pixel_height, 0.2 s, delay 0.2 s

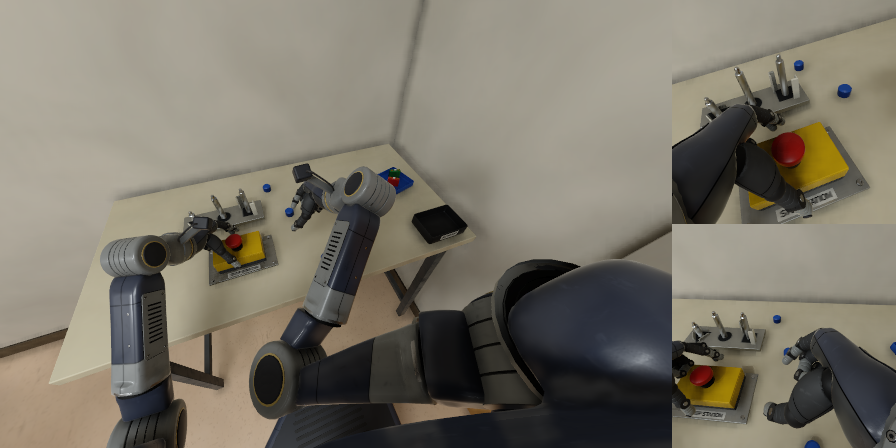R -98 409 373, -60 80 -8, -14 -1 99, 36, tips 15 11 125, 15 82 125, 6 44 75, -10 40 66, -21 39 60. L -269 506 347, 42 89 15, 34 0 -94, 96, tips 15 12 123, 24 -105 124, 6 -106 125, -9 -40 66, -21 -39 60. Base. Head -20 50. Camera 562, 0 77 64, 100 0 0

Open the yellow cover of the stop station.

R294214151499500500499t500500500i500500500m500500500r500500501l500500501 L235246052500500500500t500500500i499500500r500500500l500500500 B500500500
